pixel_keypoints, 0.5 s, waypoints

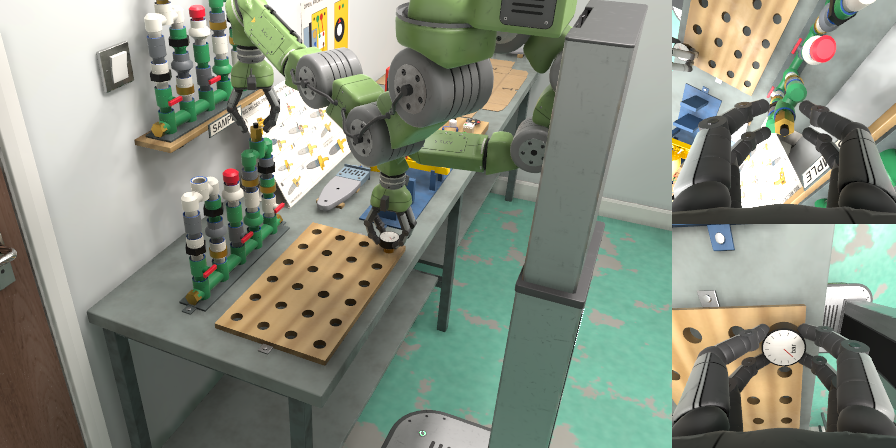R 130 34 1592, 0 85 52, 90 23 -37, 29, tips 19 -23 145, 18 23 145, -18 22 146, -18 -23 146. L -183 -228 1490, 0 85 52, -100 4 -6, 32, tips 18 24 146, 18 -24 146, -18 -24 147, -18 32 147. Base. Camera 904, 0 -85 -53

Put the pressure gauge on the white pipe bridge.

R534418465526483465540488468t500515494i500477492m500477491r500523491 L414273455404352459431353455t500500500i500500500m500500499r500493499 B500500500
